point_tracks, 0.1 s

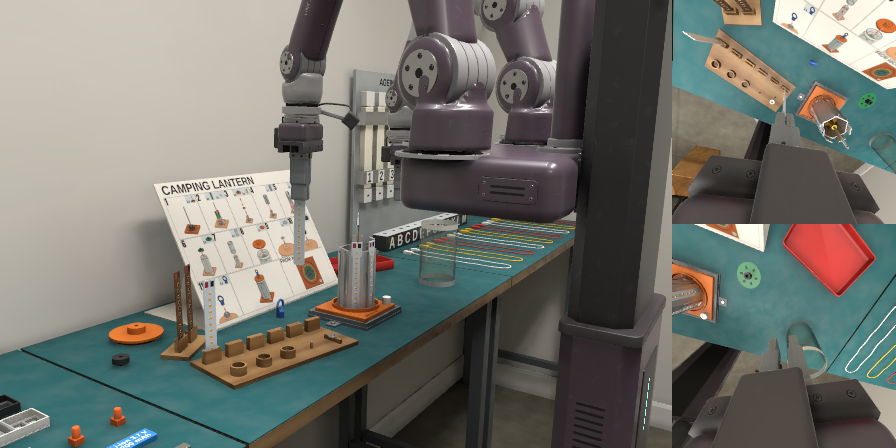R 150 -68 1454, -1 99 17, 9 -17 98, 14. L -64 -55 1101, -3 98 18, 32 -16 93, 0. Base. Camera 407, 2 -98 -18
0: (400.4, 142.8, 1.434)
1: (398.9, 195.0, 1.437)
2: (398.7, 193.3, 1.471)
10: (300.5, 123.9, 1.080)
11: (301.4, 191.3, 1.111)
12: (297.0, 192.6, 1.092)
base: (0.000, 0.000, 0.000)

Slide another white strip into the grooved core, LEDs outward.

0: (400.5, 142.8, 1.435)
1: (399.0, 195.0, 1.438)
2: (398.8, 193.3, 1.471)
10: (315.6, 116.6, 1.111)
11: (317.8, 182.5, 1.141)
12: (310.9, 183.3, 1.124)
